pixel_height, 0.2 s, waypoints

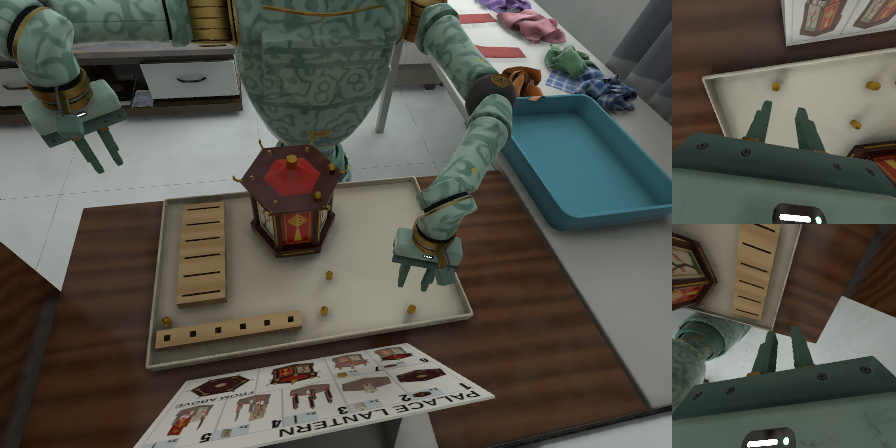R -350 454 444, 1 100 0, -76 0 -65, 20. L 196 626 329, -2 99 -14, -98 1 18, 34. Base. Camera 721, 6 80 59, 100 -7 0

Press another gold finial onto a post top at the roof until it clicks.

R105160267 L416296063497498500500 B500500500
